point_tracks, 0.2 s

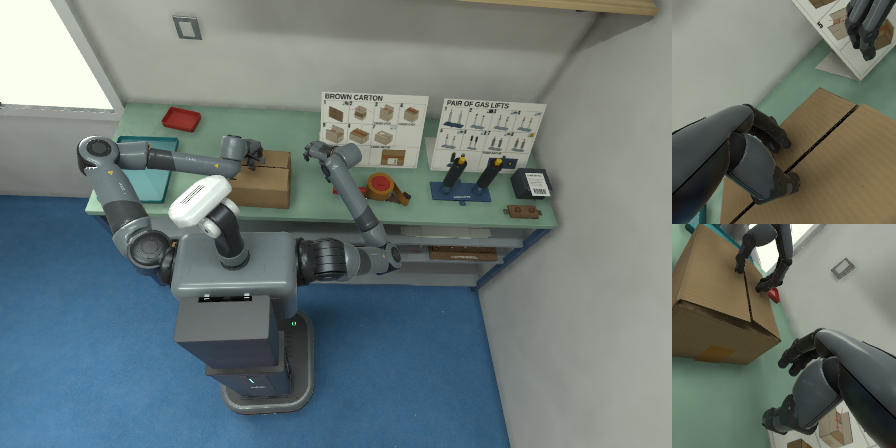R -72 -230 1370, -11 22 97, -77 -64 6, 57, tips 17 10 124, 27 84 125, 6 83 125, -16 84 121. L -299 -224 1343, -9 50 86, -17 85 -50, 37, tips 17 -25 123, 26 -75 125, 6 -81 125, -16 -86 121. Base. Camera 2044, 8 -50 -86
0: (317.9, 148.4, 1.254)
1: (323.7, 168.3, 1.368)
2: (308.0, 155.4, 1.373)
3: (0.017, 0.010, 0.124)
4: (0.027, 0.084, 0.125)
5: (0.006, 0.083, 0.125)
6: (-0.016, 0.084, 0.121)
10: (250.0, 139.4, 1.239)
11: (251.5, 168.0, 1.329)
12: (255.9, 156.2, 1.357)
13: (0.017, -0.025, 0.123)
14: (0.026, -0.075, 0.125)
15: (0.006, -0.081, 0.125)
16: (-0.016, -0.086, 0.121)
base: (0.000, 0.000, 0.000)

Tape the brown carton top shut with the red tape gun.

0: (318.8, 151.3, 1.261)
1: (327.6, 171.2, 1.371)
2: (313.4, 157.7, 1.384)
3: (0.017, 0.010, 0.123)
5: (0.006, 0.083, 0.124)
6: (-0.015, 0.084, 0.121)
10: (250.0, 140.9, 1.247)
11: (250.8, 171.0, 1.332)
12: (256.4, 156.1, 1.369)
13: (0.017, -0.013, 0.124)
14: (0.027, -0.082, 0.125)
15: (0.006, -0.084, 0.125)
